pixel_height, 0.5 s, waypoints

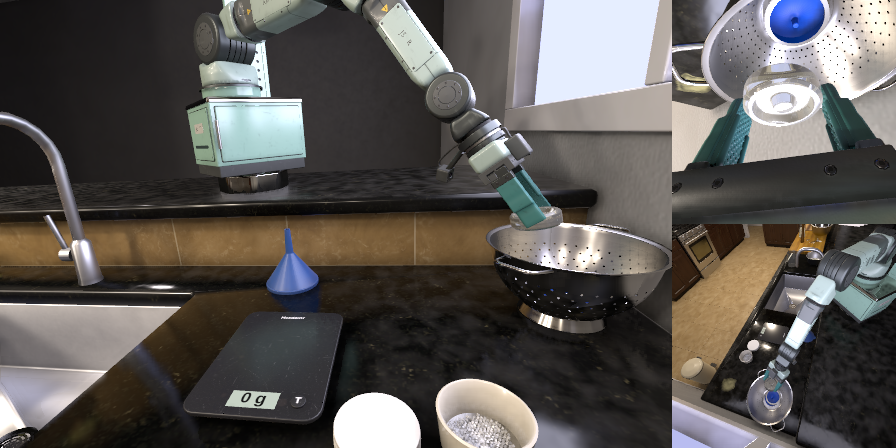R 302 135 493, 49 79 -36, 59 0 81, 69. Camera 315, -2 27 96, 100 6 0

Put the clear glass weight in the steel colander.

R562230144497497496490
